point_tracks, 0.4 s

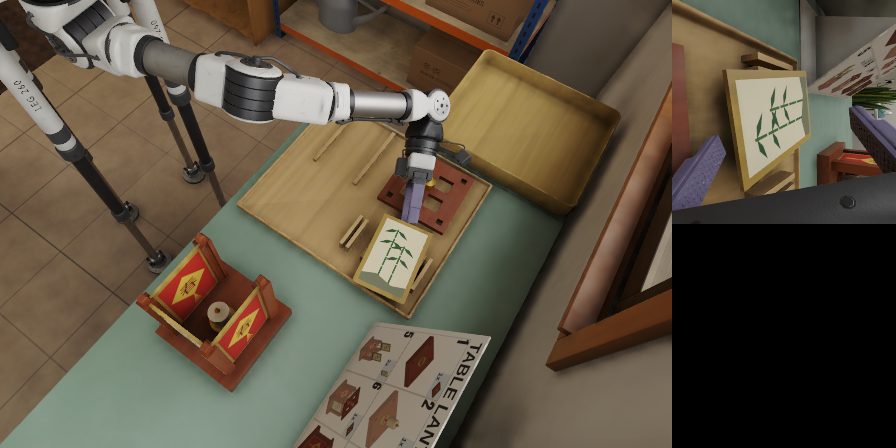R 148 -14 905, -18 98 2, -5 1 -100, 110. Base. Camera 875, 4 -45 -89
0: (419.0, 157.1, 0.903)
1: (404.9, 216.0, 0.970)
2: (412.3, 215.8, 0.840)
base: (0.000, 0.000, 0.000)

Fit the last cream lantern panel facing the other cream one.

0: (416.9, 169.8, 0.898)
1: (402.9, 228.1, 0.966)
2: (410.1, 229.8, 0.836)
